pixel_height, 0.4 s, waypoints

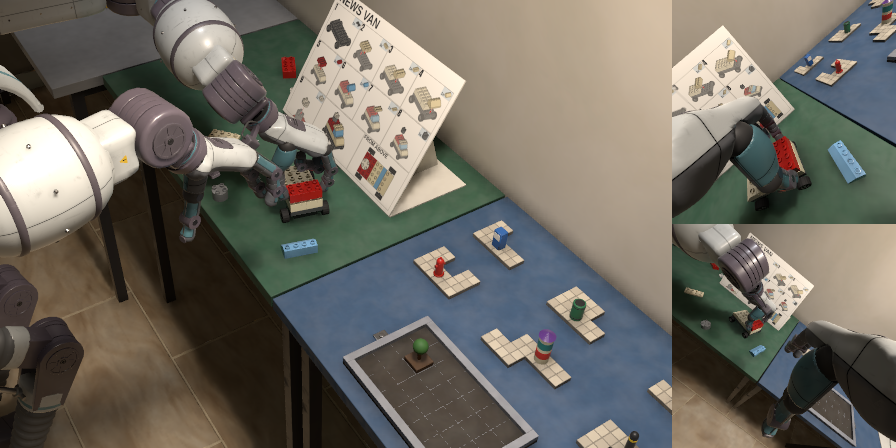R -152 858 966, 0 100 0, 75 0 66, 119, tips 21 -14 152, 30 130 154, 6 130 155. L -43 1028 1227, 0 100 0, -95 0 -31, 37, tips 22 -18 153, 21 -96 154, 9 -56 79. Camera 1103, 1 67 74, 100 -2 0

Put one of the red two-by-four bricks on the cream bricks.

R226210246t500500500i500500500 L304186076500500500484t501476496i503524496
